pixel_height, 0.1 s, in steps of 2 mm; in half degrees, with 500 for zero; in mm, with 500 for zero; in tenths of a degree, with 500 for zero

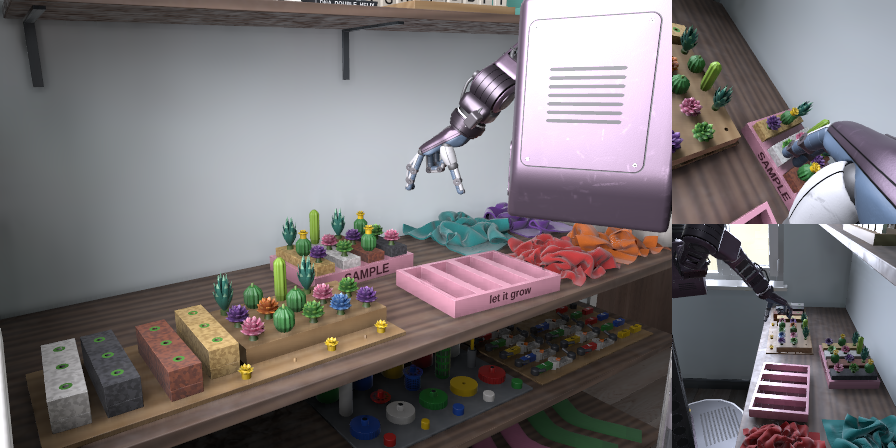R 180 201 1013, 0 100 0, -84 0 54, 81, tips 13 -11 103, 20 89 104, 5 90 105, -8 33 56, -18 32 50. Base. Camera 1227, -1 26 97, 100 2 0

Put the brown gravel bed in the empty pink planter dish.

R434186513500500500500t500500500i500500500m500500500r500500500l500500500 B521519564
